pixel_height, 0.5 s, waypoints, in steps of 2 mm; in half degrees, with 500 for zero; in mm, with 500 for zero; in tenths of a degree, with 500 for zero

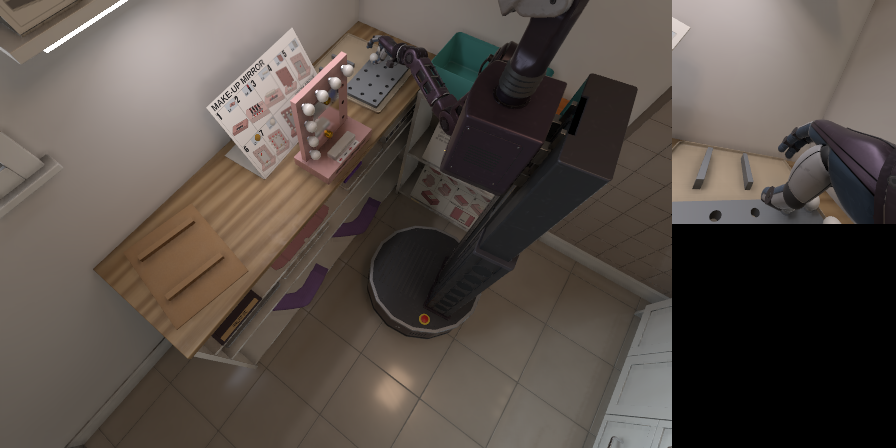R 105 896 1133, -55 77 32, -29 -54 79, 46, tips 13 10 105, 20 69 105, 5 69 106, -8 34 56, -18 32 50. Base. Camera 1817, -3 90 43, 100 4 0

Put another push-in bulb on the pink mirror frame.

R374049438485509470501t500500500i500501500m500500500r500500500l500500500
